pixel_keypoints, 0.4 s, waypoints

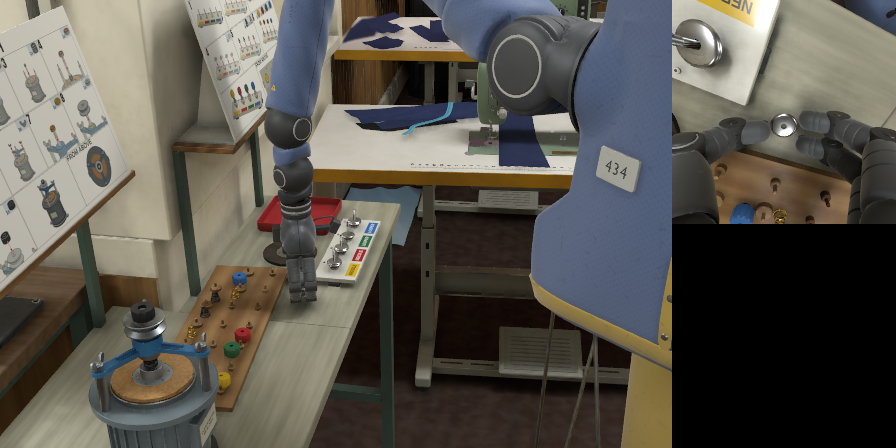R -69 138 1839, 4 89 45, 11 44 -89, 27, tips 0 -26 159, 15 24 160, -15 24 160. Base. Camera 936, -4 -90 -44

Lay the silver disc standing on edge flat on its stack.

R462525501464595500466610503t500503500i500498500m500498500 B500500500
